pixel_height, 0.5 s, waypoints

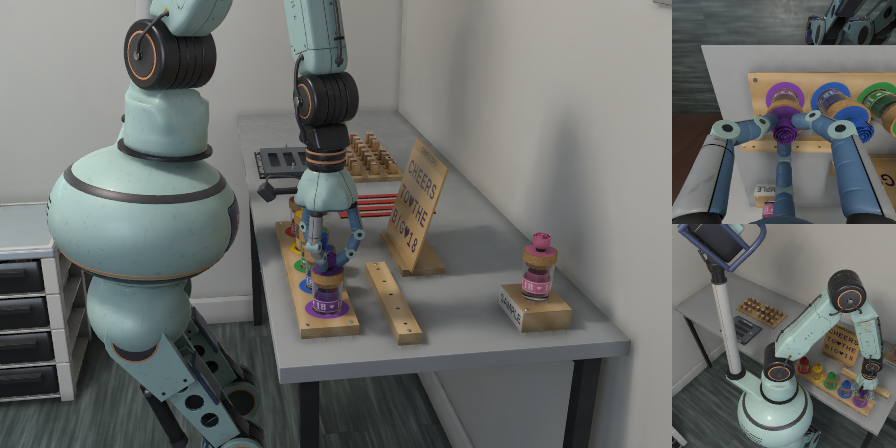R -11 489 1089, 1 100 0, 36 0 93, 20, tips 0 -16 146, 16 9 145, -17 10 145. Base. Camera 594, 0 37 93, 100 -1 0

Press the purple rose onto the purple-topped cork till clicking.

R325252114500500501485t500524485i470483479m530482478 B500500500
